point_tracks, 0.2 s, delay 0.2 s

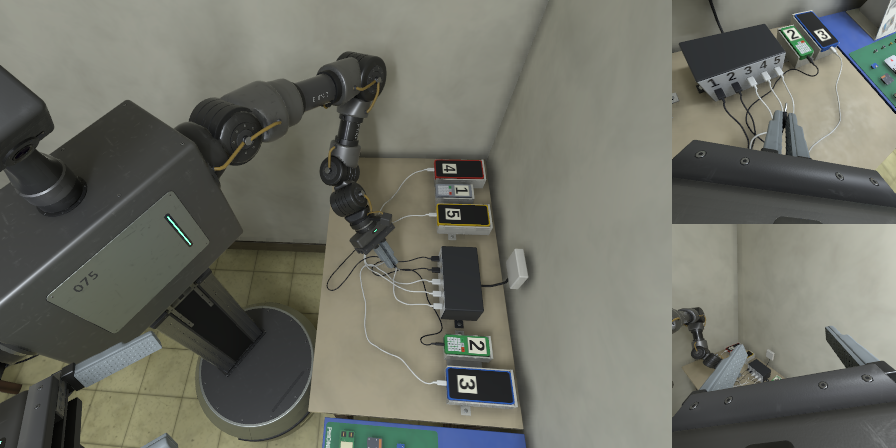R -162 147 345, 86 -43 26, 45 44 -78, 110. L 148 101 1058, 56 78 28, -71 63 -32, 7. Base. Camera 1104, -7 -51 -86
0: (1.0, 472.2, 0.313)
1: (144.2, 340.8, 0.395)
2: (157.7, 457.1, 0.294)
10: (366.2, 225.9, 1.024)
11: (386.8, 264.0, 1.053)
12: (393.5, 257.4, 1.062)
base: (0.000, 0.000, 0.000)

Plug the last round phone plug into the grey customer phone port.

0: (1.0, 472.8, 0.313)
1: (144.3, 341.2, 0.395)
2: (157.7, 457.8, 0.294)
10: (378.3, 194.6, 1.070)
11: (402.9, 226.2, 1.110)
12: (406.1, 220.9, 1.118)
